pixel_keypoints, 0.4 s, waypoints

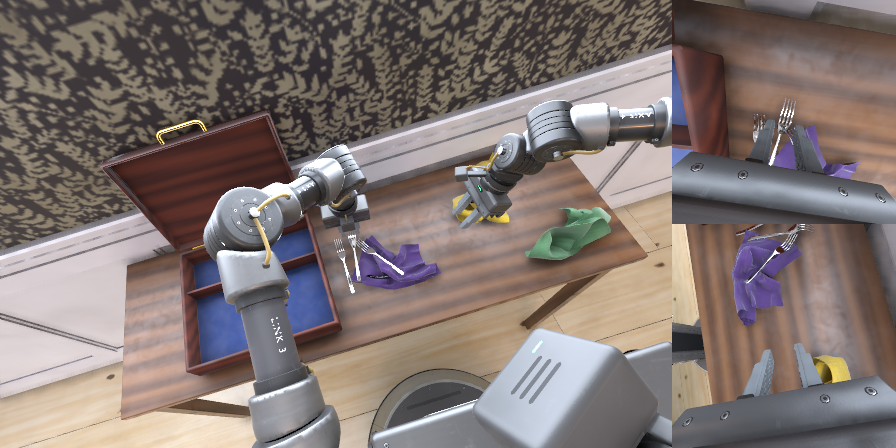R 300 -16 867, -27 57 78, -25 -82 51, 30. L 36 17 952, 15 49 86, 97 -22 -5, 27. Base. Camera 883, -15 -49 -86

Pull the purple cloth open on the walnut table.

R654439500 L509475491523507493506515491 B500500500
